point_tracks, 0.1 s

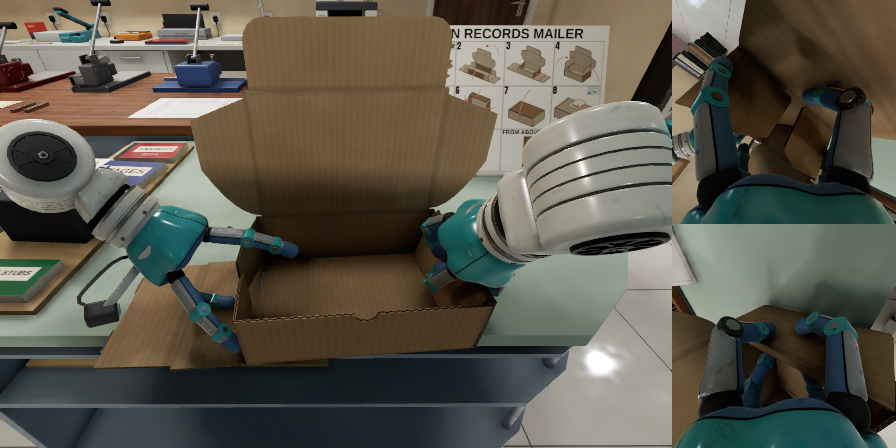R 134 44 384, -7 31 95, -71 65 -27, 21, tips 0 -21 119, 24 0 120, 0 14 115, -12 0 116. L -105 74 372, 70 57 43, -72 58 39, 98, tips 0 34 120, 72 0 124, 0 -78 121, -87 0 115. Base. Head 1 35. Camera 1050, 0 -82 -58
0: (503.2, 230.9, 0.270)
1: (456.4, 247.9, 0.390)
2: (435.5, 270.6, 0.379)
3: (0.000, -0.021, 0.119)
4: (0.024, 0.000, 0.120)
5: (0.000, 0.014, 0.115)
6: (-0.012, 0.000, 0.116)
10: (147.4, 228.5, 0.320)
11: (216.2, 310.4, 0.395)
12: (277.6, 259.4, 0.349)
13: (0.000, 0.034, 0.120)
14: (0.072, 0.000, 0.124)
15: (0.000, -0.078, 0.121)
16: (-0.087, 0.000, 0.115)
base: (0.000, 0.000, 0.000)
head: (0.025, 0.619)

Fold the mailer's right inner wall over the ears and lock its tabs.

0: (512.0, 239.7, 0.280)
1: (452.9, 259.8, 0.396)
2: (441.1, 272.2, 0.388)
3: (0.000, -0.003, 0.109)
4: (-0.006, 0.000, 0.102)
5: (0.000, -0.003, 0.106)
6: (0.006, 0.000, 0.104)
10: (150.2, 230.4, 0.323)
11: (216.6, 312.9, 0.398)
12: (280.6, 259.9, 0.350)
13: (0.000, 0.038, 0.121)
14: (0.068, -0.001, 0.125)
15: (0.000, -0.077, 0.121)
16: (-0.081, 0.000, 0.119)
